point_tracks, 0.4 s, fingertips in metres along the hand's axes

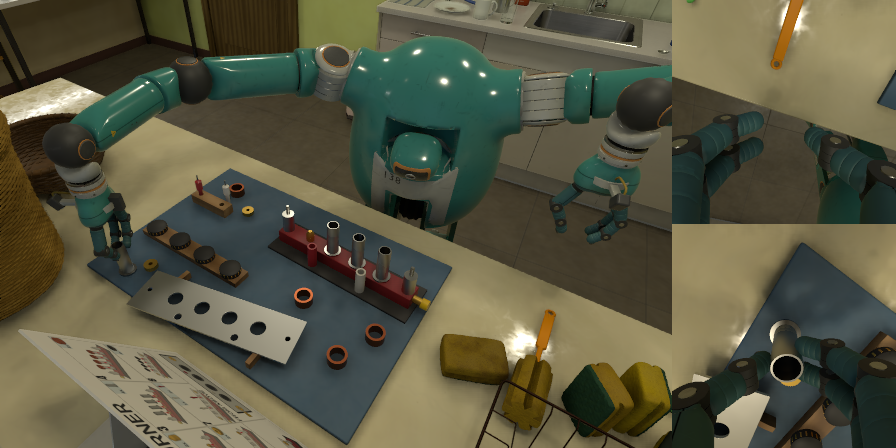R -433 48 831, -3 74 67, -5 -67 74, 16, tips 0 -17 145, 12 17 146, -12 16 146. L 426 8 739, -3 74 67, -96 -21 19, 32, tips 0 25 145, 12 -24 147, -12 -24 147. Base. Camera 683, 2 -74 -67
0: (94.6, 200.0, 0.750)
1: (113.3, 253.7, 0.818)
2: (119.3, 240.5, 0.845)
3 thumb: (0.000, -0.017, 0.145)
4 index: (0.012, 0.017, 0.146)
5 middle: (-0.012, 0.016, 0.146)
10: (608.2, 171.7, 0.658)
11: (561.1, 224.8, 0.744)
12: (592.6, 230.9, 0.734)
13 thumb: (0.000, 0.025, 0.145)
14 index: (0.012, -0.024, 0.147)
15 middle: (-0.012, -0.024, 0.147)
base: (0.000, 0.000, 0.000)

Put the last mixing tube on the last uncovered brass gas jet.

0: (89.6, 189.0, 0.734)
1: (110.3, 242.1, 0.807)
2: (114.1, 234.2, 0.823)
3 thumb: (0.000, -0.005, 0.140)
4 index: (0.012, 0.007, 0.142)
5 middle: (-0.012, 0.007, 0.143)
10: (608.3, 171.5, 0.659)
11: (561.1, 224.6, 0.744)
12: (592.8, 230.8, 0.734)
